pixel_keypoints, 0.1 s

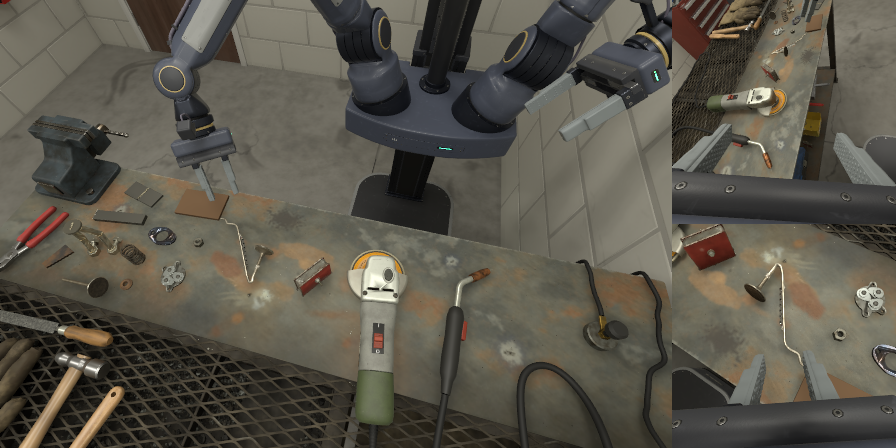R -240 -69 699, 21 87 45, -94 31 -16, 39. L 333 -166 513, -73 53 43, 5 -59 80, 110. Camera 1549, -2 -52 -86

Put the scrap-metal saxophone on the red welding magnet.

R365369503 L799254500694320500734362500
